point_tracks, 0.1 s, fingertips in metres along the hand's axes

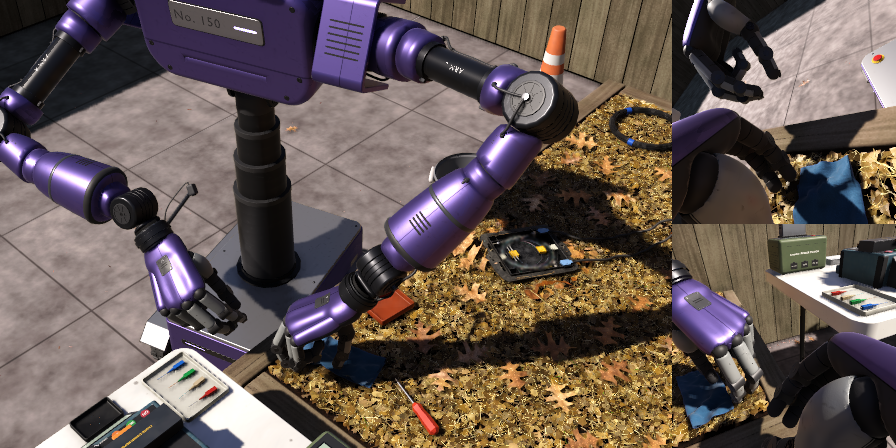R -246 208 1976, 61 55 57, 14 63 -76, 27, tips 26 55 218, 42 108 220, 11 109 220, -17 70 116, -37 68 104. L -44 320 1952, 2 82 58, 100 3 -8, 69, tips 26 -34 218, 42 -130 220, 11 -129 219, -17 -70 116, -37 -69 104. Camera 2066, 0 -77 -63
0: (196.5, 284.4, 1.908)
1: (231.5, 303.0, 1.994)
2: (232.5, 317.0, 1.958)
3 thumb: (0.026, 0.055, 0.218)
4 index: (0.042, 0.108, 0.220)
5 middle: (0.011, 0.109, 0.220)
6 ring: (-0.017, 0.070, 0.116)
7 little: (-0.037, 0.068, 0.104)
10: (314.3, 320.6, 1.883)
11: (335.0, 359.4, 1.949)
12: (297.5, 357.8, 1.956)
13 thumb: (0.026, -0.034, 0.218)
14 index: (0.042, -0.130, 0.220)
15 middle: (0.011, -0.129, 0.219)
16 ring: (-0.017, -0.070, 0.116)
17 little: (-0.037, -0.069, 0.104)

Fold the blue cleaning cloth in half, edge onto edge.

0: (196.4, 284.2, 1.908)
1: (231.5, 302.9, 1.994)
2: (232.4, 316.8, 1.958)
7 little: (-0.036, 0.068, 0.105)
10: (314.3, 317.3, 1.875)
11: (335.2, 356.3, 1.941)
12: (297.7, 354.8, 1.948)
13 thumb: (0.026, -0.035, 0.218)
14 index: (0.043, -0.130, 0.220)
16 ring: (-0.018, -0.070, 0.116)
17 little: (-0.037, -0.068, 0.104)
